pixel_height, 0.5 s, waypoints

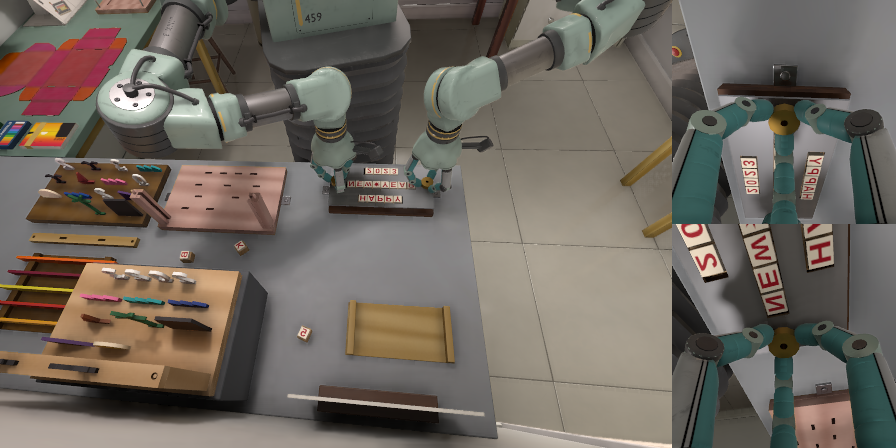R -39 592 452, 0 100 1, -74 0 -68, 22, tips 0 -19 146, 17 10 146, -16 9 146. L 168 593 435, 0 100 0, 46 0 -89, 22, tips 0 19 146, 17 -10 146, -16 -9 146. Base. Camera 640, -6 87 49, 100 7 0

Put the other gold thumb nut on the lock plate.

R336178048500629500485t500511495i491494496m511491494 L426181048500629500485t500490496i489509494m511508494 B500500500
